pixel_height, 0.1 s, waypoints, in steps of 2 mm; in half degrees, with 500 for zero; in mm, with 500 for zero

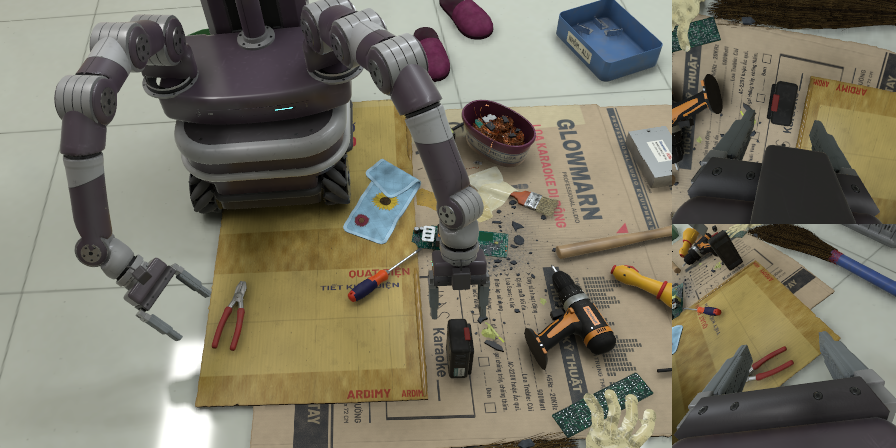R -397 1175 752, 69 67 -29, -47 10 -88, 94. L 130 1171 729, -1 94 -35, -100 -1 1, 80. Camera 1335, -7 77 63, 100 9 0

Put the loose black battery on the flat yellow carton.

R189312080 L457313077502500500500
